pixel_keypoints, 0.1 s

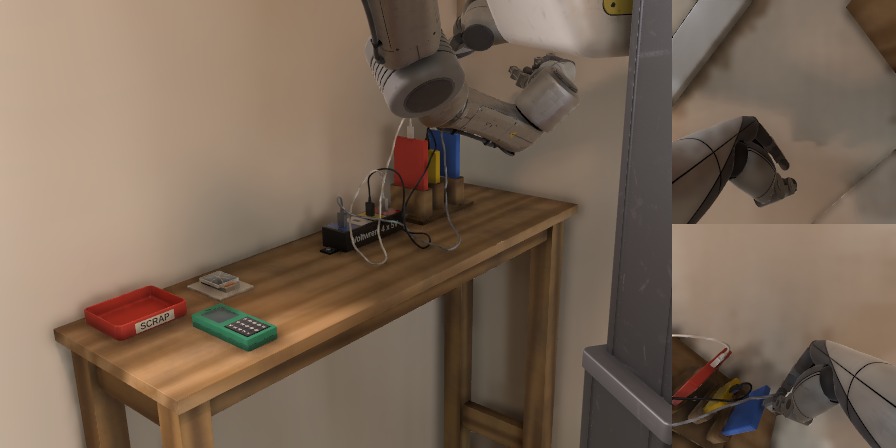R 202 -218 1458, 16 85 50, -69 -27 67, 0, tips 17 42 134, 18 57 135, 7 48 67, -11 46 60. L 340 -278 1422, -42 -43 80, -90 10 -42, 5, tips 16 -36 134, 17 -66 135, 7 -47 80, -11 -43 71. Base. Camera 449, -4 -95 -31

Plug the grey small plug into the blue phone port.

R600233501611327499601324502t502516494i503485494m500500501r500500500 L727300500678272499691271501t499500500i500499500m500500500r500500499 B500500500
